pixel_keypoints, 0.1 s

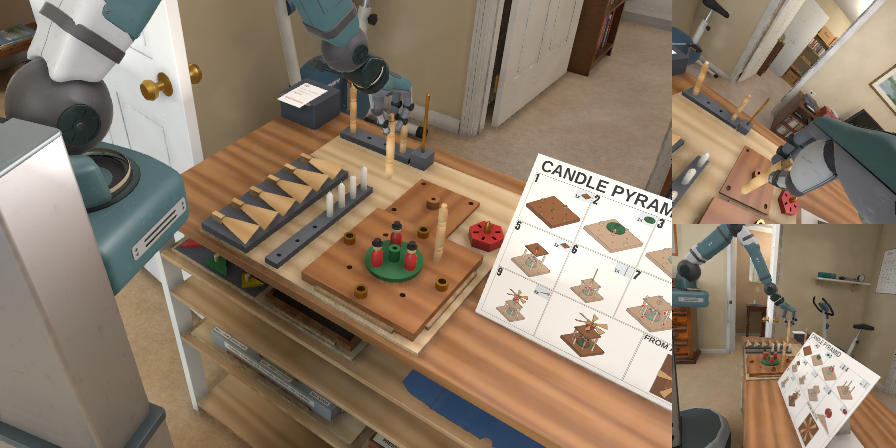R 103 -186 1186, 7 74 67, 75 -48 45, 7, tips 15 35 124, 24 57 126, 6 57 125. Base. Camera 843, -1 -78 -63

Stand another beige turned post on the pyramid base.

R555287456551378460559372457t501514496i499493497m500494498 B500500500
